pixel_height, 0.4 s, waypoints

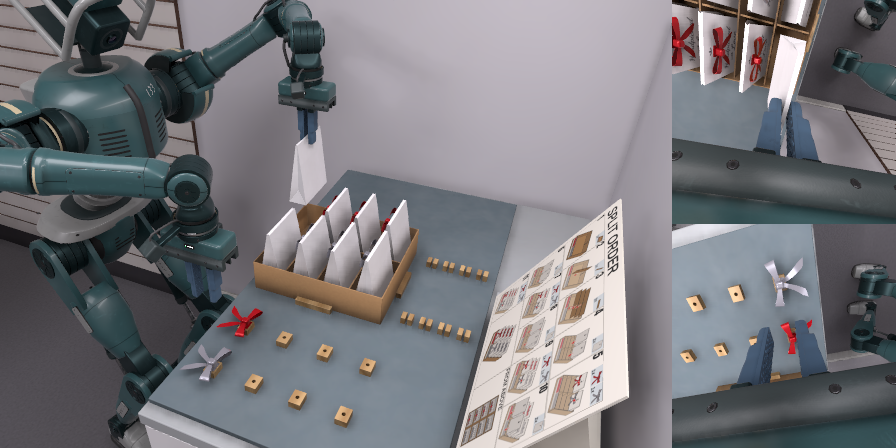R -208 590 683, -1 100 0, -92 -1 39, 24. L -54 486 1066, 0 100 0, -92 0 38, 8. Base. Camera 778, 1 55 83, 100 -1 0

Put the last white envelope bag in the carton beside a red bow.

R205290188500500500500 L307170209499501499499 B500500500
